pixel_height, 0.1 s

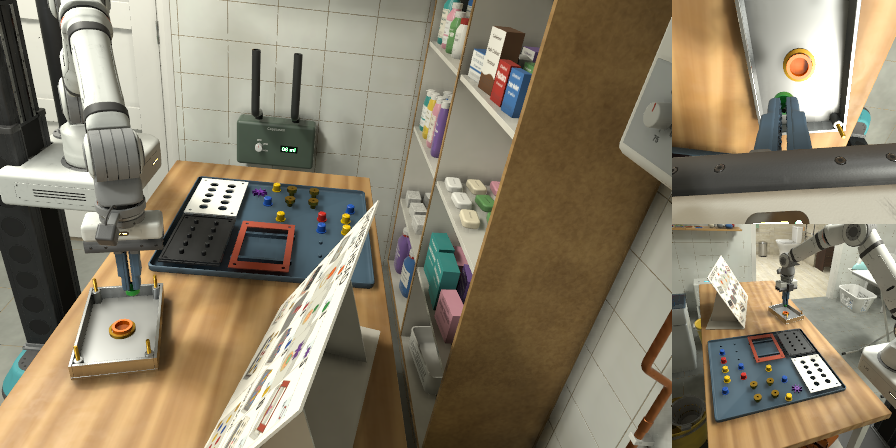R -285 517 650, 0 100 0, -97 0 -25, 5. Base. Camera 614, 5 50 86, 99 -10 0

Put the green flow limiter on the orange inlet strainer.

R117291090500500500495
